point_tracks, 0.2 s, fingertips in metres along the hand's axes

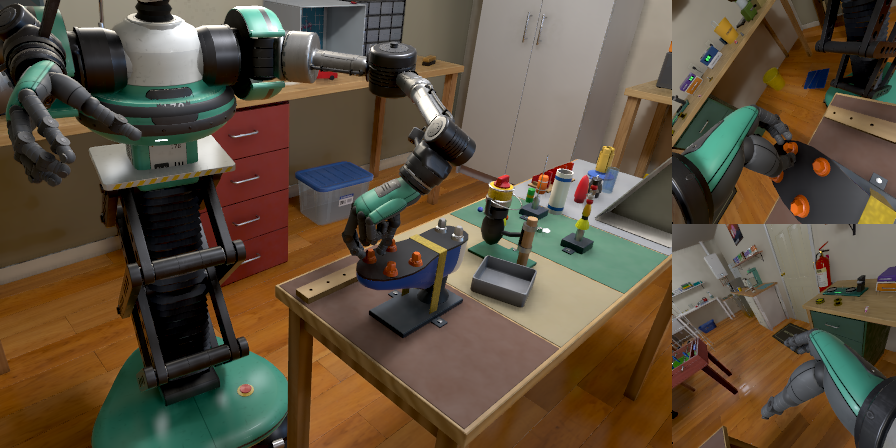R -264 -89 582, 78 63 5, -26 38 -89, 96, tips 15 -12 123, 21 106 124, 4 106 125, -13 107 122, -28 104 102. L 59 41 888, -5 88 47, 98 -3 17, 20, tips 15 -29 124, 24 -64 125, 6 -64 125, -10 -41 59, -21 -40 54. Base. Camera 614, 5 -88 -46
0: (12.0, 74.2, 0.577)
1: (130.0, 131.3, 0.634)
2: (61.1, 157.0, 0.531)
3 thumb: (0.015, -0.012, 0.123)
4 index: (0.021, 0.106, 0.124)
5 middle: (0.004, 0.106, 0.125)
6 ring: (-0.013, 0.107, 0.122)
7 little: (-0.028, 0.104, 0.102)
10: (376.3, 182.5, 0.831)
11: (381.1, 246.6, 0.892)
12: (358.4, 247.6, 0.885)
13 thumb: (0.015, -0.029, 0.124)
14 index: (0.024, -0.064, 0.125)
15 middle: (0.006, -0.064, 0.125)
16 ring: (-0.010, -0.041, 0.059)
17 little: (-0.021, -0.040, 0.054)
base: (0.000, 0.000, 0.000)

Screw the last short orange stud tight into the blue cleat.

0: (12.0, 74.1, 0.577)
1: (130.0, 131.2, 0.634)
2: (61.0, 156.8, 0.531)
10: (376.3, 181.9, 0.832)
11: (378.6, 243.4, 0.900)
12: (360.3, 249.5, 0.878)
15 middle: (0.006, -0.065, 0.125)
16 ring: (-0.010, -0.041, 0.063)
17 little: (-0.021, -0.040, 0.056)
